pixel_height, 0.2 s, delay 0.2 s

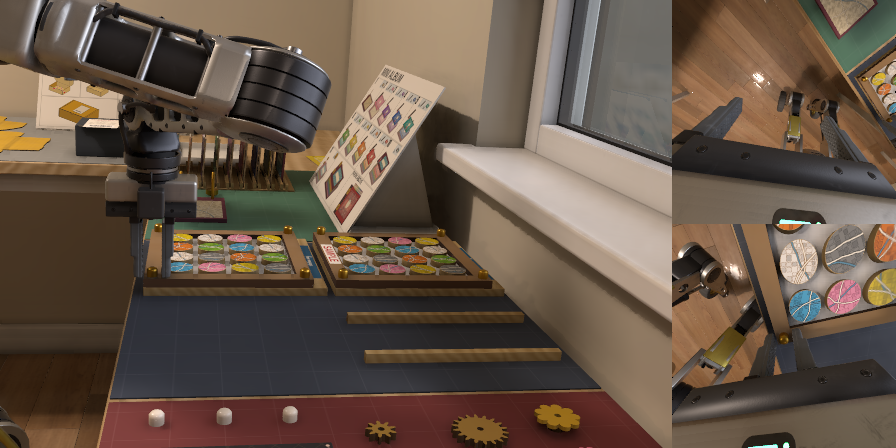R -217 347 961, 0 100 0, 99 0 17, 24. L -453 135 1293, 0 100 0, 68 0 -73, 110. Base. Camera 384, 2 27 96, 100 -7 0

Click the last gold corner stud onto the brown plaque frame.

R166240081500500500555 L054068249
